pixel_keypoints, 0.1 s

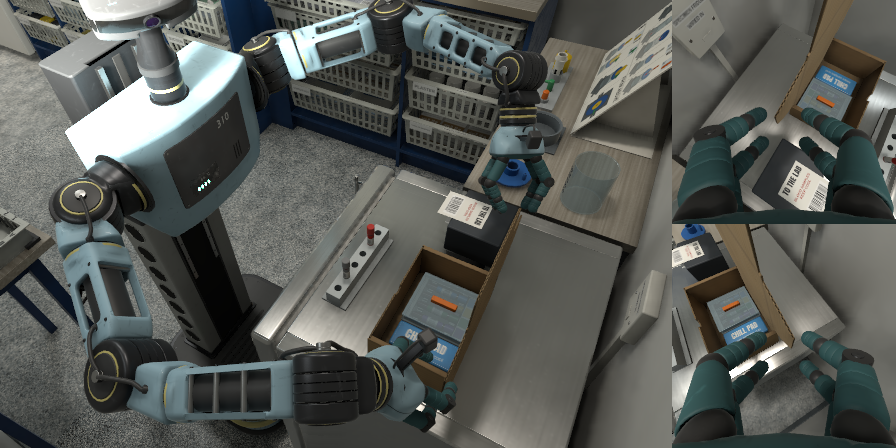R 125 213 674, 62 21 76, 49 65 -58, 35, tips 19 -25 131, 19 26 131, -19 26 131, -19 -26 131. L 311 -36 864, 3 98 20, -100 3 4, 35, tips 19 26 131, 19 -25 131, -19 -25 131, -19 26 131. Base. Camera 855, -5 -64 -76

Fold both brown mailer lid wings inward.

R551736526584706524610759521t500500500i500500500m500500500r500500500 L678381502659485504691483503t500500500i500500500m500500500r500500500 B500500500
